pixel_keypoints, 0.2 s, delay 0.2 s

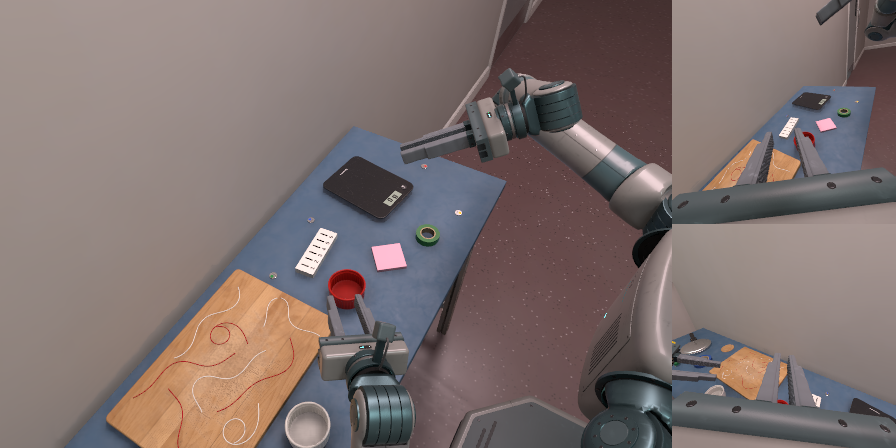R 132 -130 919, -92 26 29, 6 -65 76, 13. L 16 141 883, -17 -41 90, 98 -3 18, 38. Base. Camera 1049, -2 -65 -76

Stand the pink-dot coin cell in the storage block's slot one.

R599425501539470515540455516 L526700594534650587505650595 B500500500
